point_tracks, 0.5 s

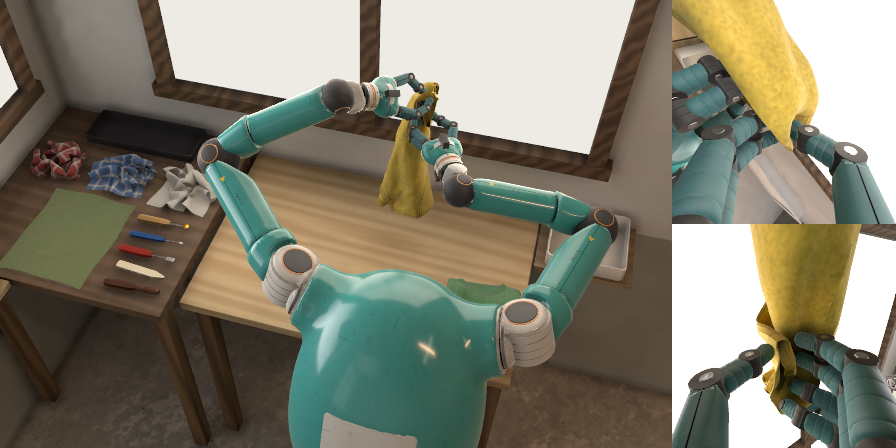R 211 -242 1824, -22 -73 65, -98 18 -13, 20, tips 0 -18 144, 12 19 145, -12 18 146. L 198 -286 1778, 83 -9 56, -11 -99 0, 2, tips 0 9 144, 12 -10 145, -12 -10 145. Base. Camera 2407, -2 -66 -75
0: (442.3, 153.2, 1.746)
1: (434.6, 116.8, 1.826)
2: (418.1, 119.5, 1.821)
3: (0.000, -0.018, 0.144)
4: (0.012, 0.019, 0.145)
5: (-0.012, 0.018, 0.146)
10: (380.7, 95.9, 1.711)
11: (422.5, 91.2, 1.778)
12: (423.5, 100.9, 1.778)
13: (0.000, 0.009, 0.144)
14: (0.012, -0.010, 0.145)
15: (-0.012, -0.010, 0.145)
base: (0.000, 0.000, 0.000)

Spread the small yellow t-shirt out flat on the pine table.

0: (443.2, 153.5, 1.745)
1: (431.8, 117.6, 1.824)
2: (422.5, 119.2, 1.821)
3: (0.000, -0.009, 0.141)
4: (0.012, 0.011, 0.144)
5: (-0.012, 0.010, 0.144)
10: (380.7, 95.9, 1.711)
11: (422.5, 91.6, 1.778)
12: (423.5, 100.4, 1.778)
13: (0.000, -0.008, 0.134)
14: (0.012, 0.005, 0.139)
15: (-0.012, 0.003, 0.140)
